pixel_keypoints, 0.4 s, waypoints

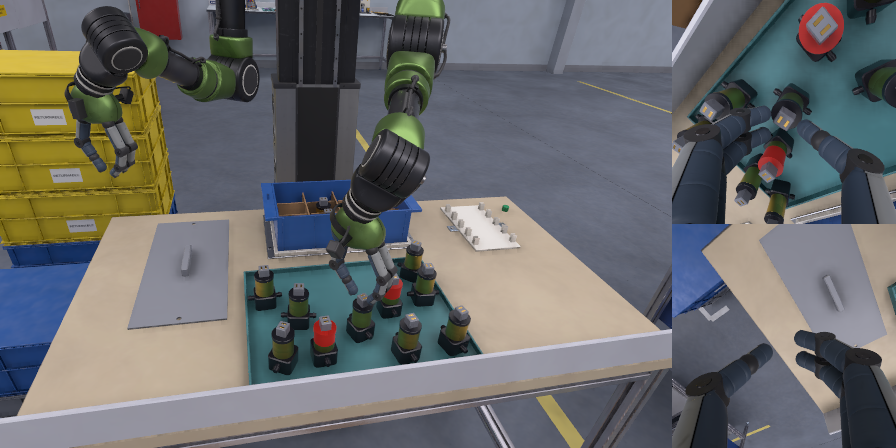R -426 -110 795, -5 85 52, 96 18 -20, 21, tips 0 -20 146, 12 18 146, -12 18 146. L 46 110 709, 11 91 41, -82 -15 55, 25, tips 0 22 146, 12 -21 147, -12 -20 146. Base. Camera 561, 5 -85 -52

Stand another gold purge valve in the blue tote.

R259316500264409501285414500t500499499i500500501m500500501 L520509510514598511539608508t500501500i500500500m500500499 B500500500
